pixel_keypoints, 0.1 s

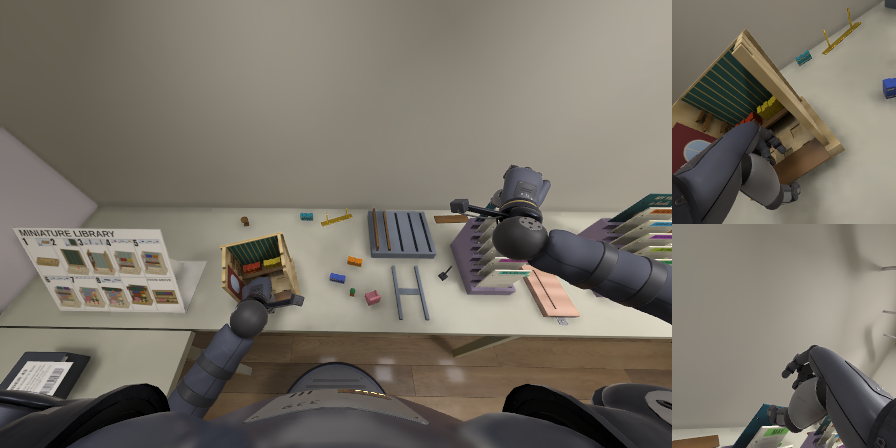R 399 -87 541, 36 -5 93, 36 -92 -18, 28, tips 15 17 124, 15 77 125, 7 43 75, -10 40 66, -21 39 59. L -197 227 679, -1 60 80, 29 77 -57, 30, tips 15 -16 124, 15 -78 125, 6 -43 75, -10 -40 67, -21 -39 60. Base. Head 0 52. Camera 723, 0 -62 -79

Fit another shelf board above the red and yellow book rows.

R683435500657461501669429499t500500500i500500500m500500500r500500500l500500500 L426590510438625506435598513t500500500i500499500m500500499r500500500l500500500 B500500500
